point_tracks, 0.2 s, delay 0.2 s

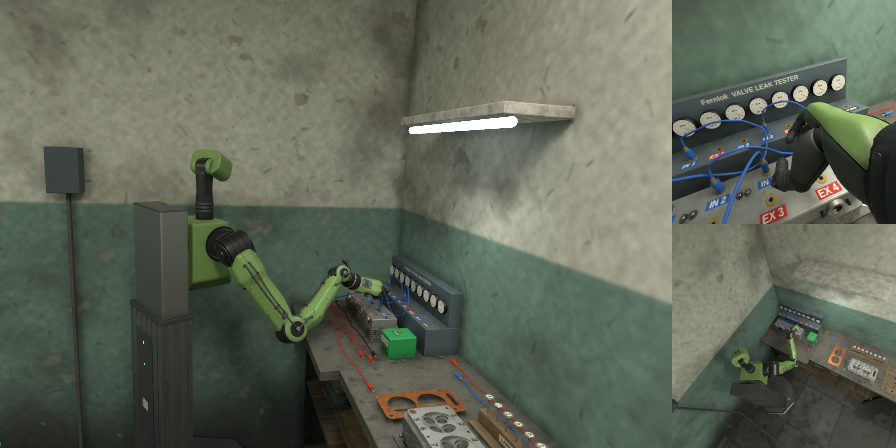R 170 288 1780, 30 57 76, 94 -3 -35, 14, tips 17 26 106, 17 68 107, 6 43 74, -10 40 66. Base. Camera 1513, 5 -99 -16
0: (369.7, 279.8, 1.688)
1: (372.6, 293.6, 1.786)
2: (380.8, 293.8, 1.774)
3: (0.017, 0.026, 0.106)
4: (0.017, 0.068, 0.107)
5: (0.006, 0.043, 0.074)
6: (-0.010, 0.040, 0.066)
base: (0.000, 0.000, 0.000)

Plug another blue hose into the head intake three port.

0: (361.5, 272.9, 1.697)
1: (364.4, 296.6, 1.760)
2: (372.6, 294.2, 1.758)
5: (0.006, 0.043, 0.075)
